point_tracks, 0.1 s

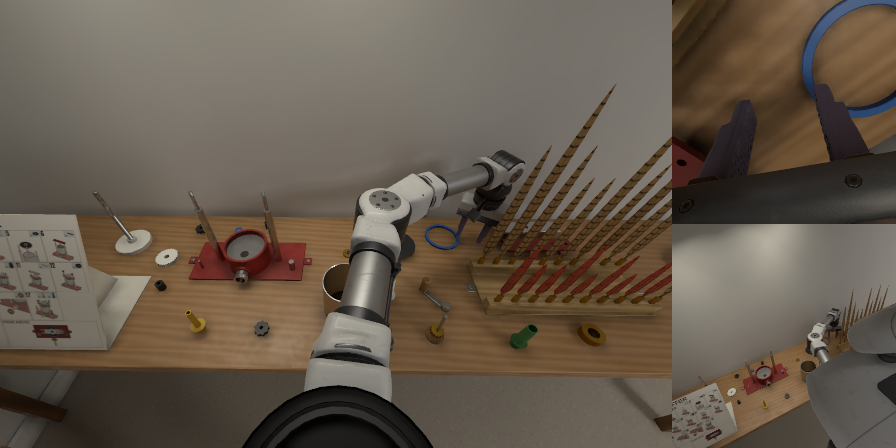R 383 31 783, 0 71 70, -86 -36 36, 45. Base. Camera 617, 0 -71 -70
0: (484.9, 201.7, 0.699)
1: (480.7, 238.1, 0.772)
2: (457.1, 229.6, 0.795)
base: (0.000, 0.000, 0.000)

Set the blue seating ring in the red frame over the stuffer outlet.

0: (484.9, 200.2, 0.695)
1: (480.6, 236.9, 0.768)
2: (456.9, 228.4, 0.792)
